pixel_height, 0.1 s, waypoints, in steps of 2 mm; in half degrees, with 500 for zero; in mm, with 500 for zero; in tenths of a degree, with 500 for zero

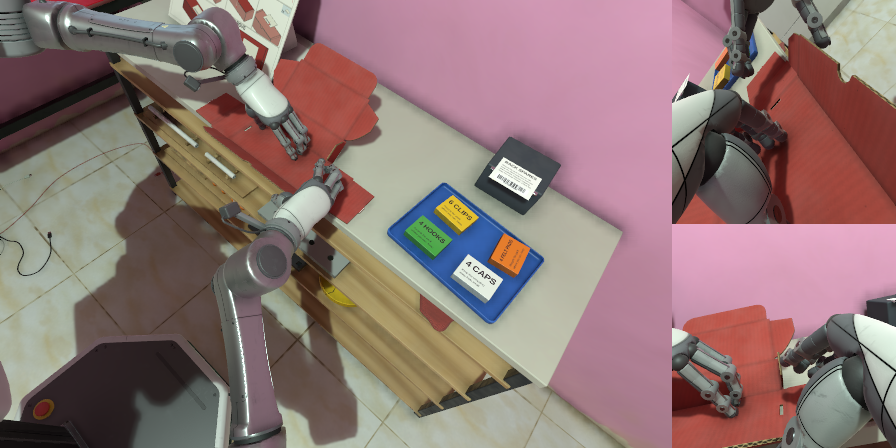R -23 565 451, -17 56 81, 84 -35 41, 98, tips 9 -7 134, 25 106 137, 6 108 135, -12 109 131. L -78 596 590, 18 97 15, -75 4 66, 98, tips 9 6 134, 25 -107 136, 7 -109 135, -11 -109 131. Base. Camera 1372, 7 84 53, 100 -9 0

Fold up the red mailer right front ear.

R324192400498458486500t500501500i500504498m500501500r500501500 L277142383498500500485t502488502i501501499m500501500r500500500 B500500500
